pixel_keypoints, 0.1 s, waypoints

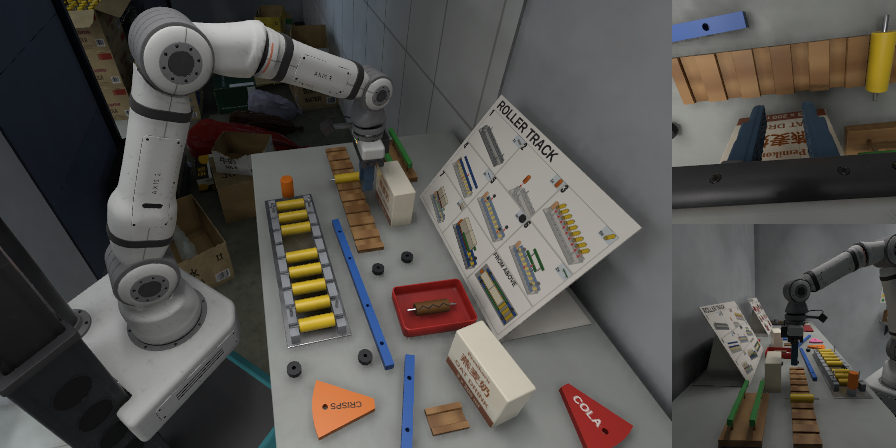R 69 -102 956, 1 72 69, -17 -68 72, 32. Base. Camera 683, -1 -72 -69

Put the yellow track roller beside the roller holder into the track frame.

R513340590514414582510394584 B500500500
